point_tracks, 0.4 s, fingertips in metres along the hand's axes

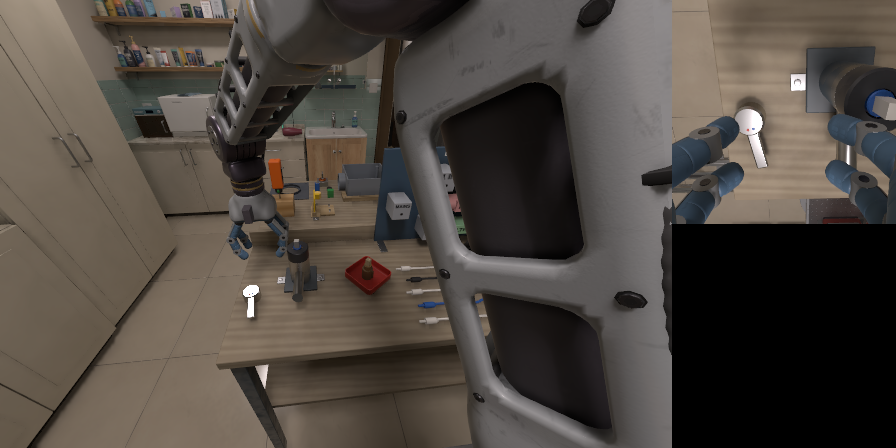R -173 56 532, 0 83 56, 99 -6 8, 61, tips 19 -38 146, 18 38 147, -18 39 147, -18 -39 147. Camera 493, 0 -83 -56
0: (251.6, 202.2, 0.465)
1: (244.7, 247.7, 0.529)
2: (279.4, 245.5, 0.535)
3 thumb: (0.019, -0.038, 0.146)
4 index: (0.018, 0.038, 0.147)
5 middle: (-0.018, 0.039, 0.147)
6 ring: (-0.018, -0.039, 0.147)

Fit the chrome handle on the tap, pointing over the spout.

0: (238.1, 236.8, 0.490)
1: (232.9, 276.3, 0.553)
2: (266.2, 273.9, 0.560)
